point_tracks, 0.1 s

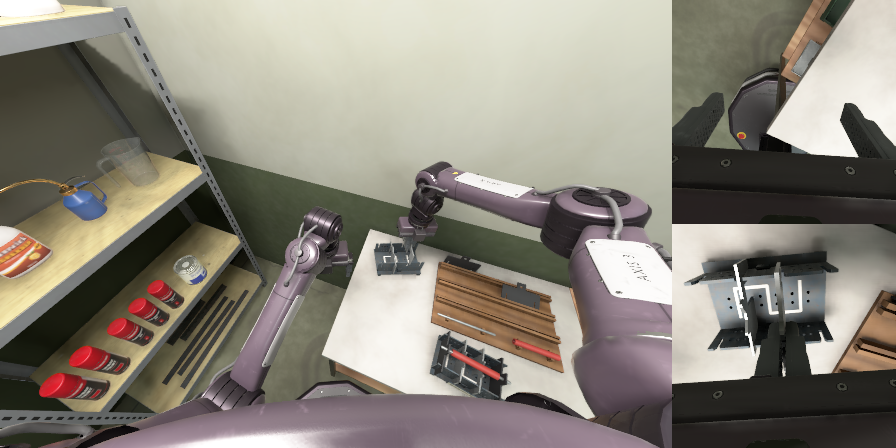R 253 71 778, 0 65 76, 100 -1 1, 3. L -27 139 632, 0 65 76, 100 -5 4, 110. Base. Camera 1452, 0 -65 -76
0: (417.5, 220.5, 0.687)
1: (404.7, 243.4, 0.778)
2: (411.3, 243.3, 0.778)
10: (323.8, 247.9, 0.541)
11: (348.3, 270.8, 0.635)
12: (302.3, 273.5, 0.629)
base: (0.000, 0.000, 0.000)

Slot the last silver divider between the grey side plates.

0: (417.0, 221.4, 0.690)
1: (404.7, 244.0, 0.781)
2: (410.5, 243.9, 0.781)
10: (323.6, 247.8, 0.542)
11: (348.2, 270.8, 0.635)
12: (302.1, 273.4, 0.630)
